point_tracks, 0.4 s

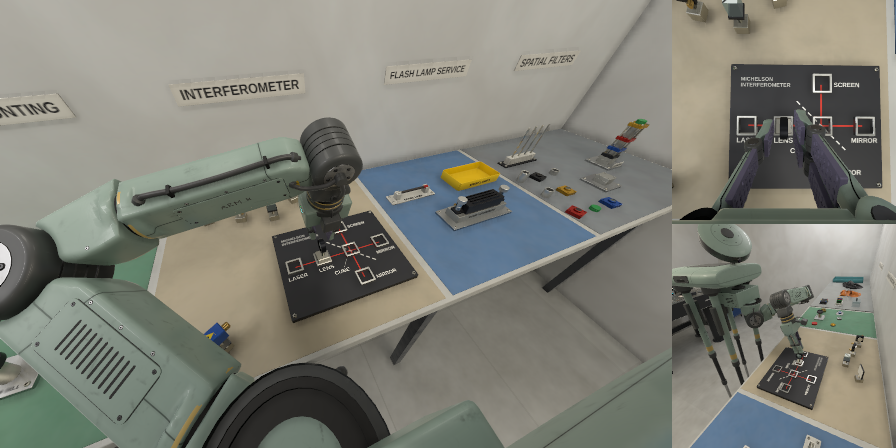R -35 16 514, -11 43 89, 93 -26 25, 25. Base. Camera 493, 0 -71 -70
0: (323.2, 203.3, 0.407)
1: (310.2, 232.6, 0.509)
2: (328.8, 227.4, 0.520)
base: (0.000, 0.000, 0.000)

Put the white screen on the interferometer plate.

0: (310.1, 172.0, 0.442)
1: (289.4, 206.8, 0.538)
2: (325.5, 196.6, 0.564)
